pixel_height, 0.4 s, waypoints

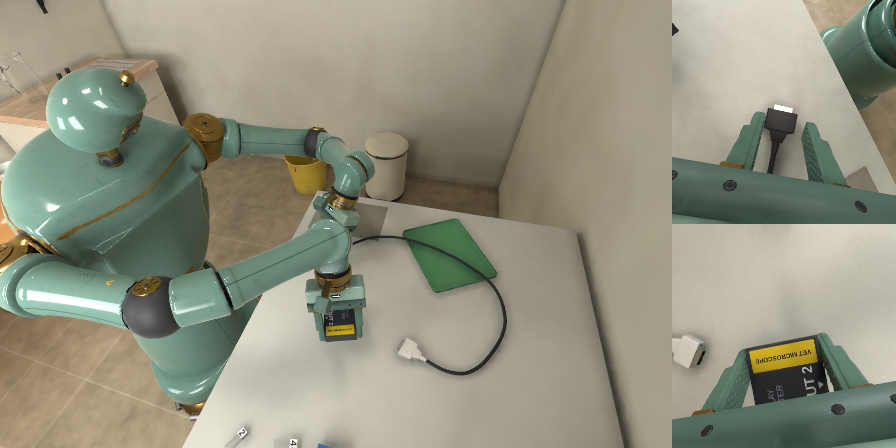R -34 652 327, 4 93 -36, -100 2 -5, 65. L -75 651 564, -41 86 -29, -57 0 82, 39. Camera 718, -5 72 70, 100 7 0

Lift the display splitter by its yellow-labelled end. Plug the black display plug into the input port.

R340331065500500500490 L325251037500500500522
